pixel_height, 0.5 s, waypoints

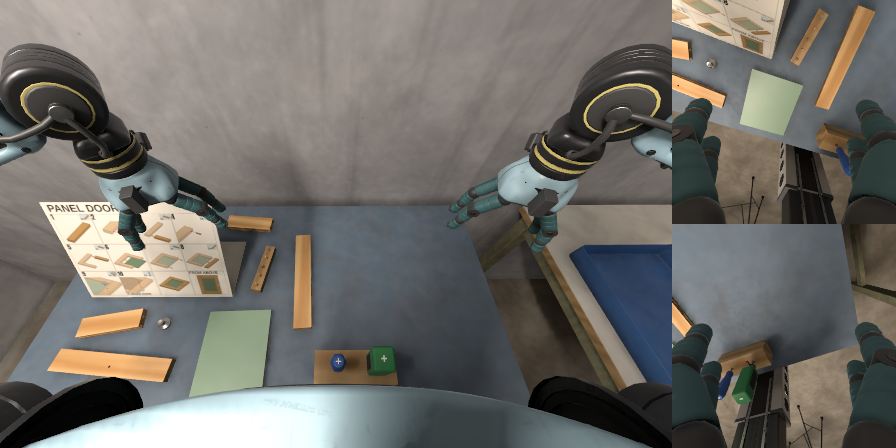R 271 339 233, 0 100 0, 94 0 -34, 112, tips 19 -66 131, 19 66 131, -19 66 131, -19 -66 131. L -267 339 235, 0 100 0, 94 0 34, 112, tips 19 66 131, 19 -66 131, -19 -66 131, -19 66 131. Base. Head 0 55. Camera 721, 0 82 57, 100 0 0

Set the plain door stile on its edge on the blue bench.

R494225381i500500500m500500500 L223231312500500499471t500480500i500518500m500518500r500482500 B500500500 E501500
